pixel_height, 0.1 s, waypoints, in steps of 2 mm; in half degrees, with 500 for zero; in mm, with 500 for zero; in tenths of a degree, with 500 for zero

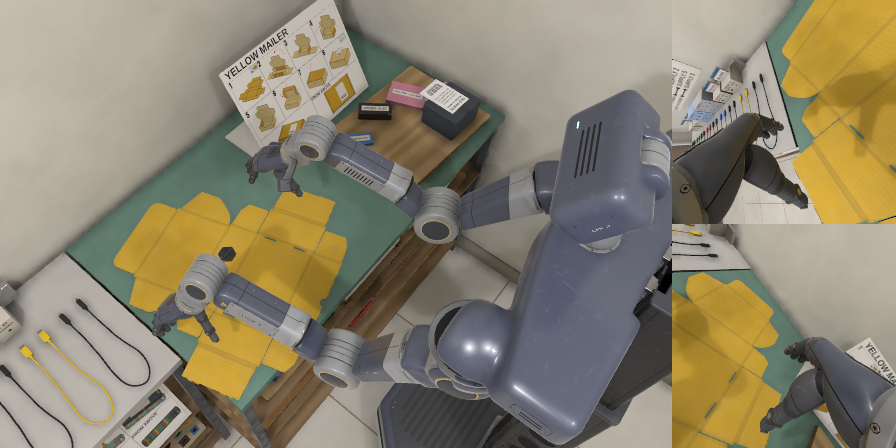R -140 1066 772, 5 100 5, -93 3 38, 96, tips 15 -12 123, 21 106 124, 4 106 125, -13 107 122, -28 104 102. L -307 1152 454, 12 94 -31, 90 -24 -36, 96, tips 15 12 123, 21 -106 124, 4 -106 125, -13 -107 122, -28 -104 102. Base. Camera 2039, 0 85 53, 100 0 0

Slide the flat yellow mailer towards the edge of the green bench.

R282182447495498497500t500500500i500500500r500500500 L191329443 B500500500
